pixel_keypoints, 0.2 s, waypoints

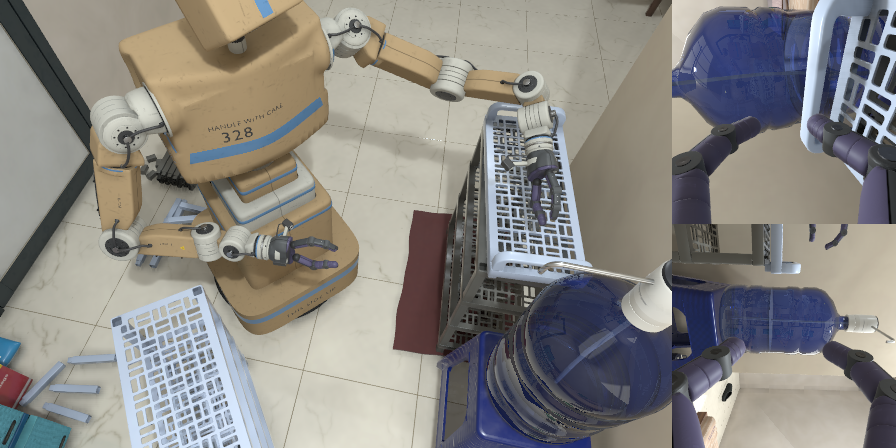R -10 76 1059, 99 12 -10, -2 -55 -83, 60, tips 0 -38 146, 0 38 146. L 465 -17 985, 1 97 -24, 0 24 97, 35, tips 0 26 146, 0 -26 146. Camera 1588, -1 -55 -83

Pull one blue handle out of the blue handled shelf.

R446537500495560503494533497t500500501i500500500 L698432519699512521712502516t500500500i500500500
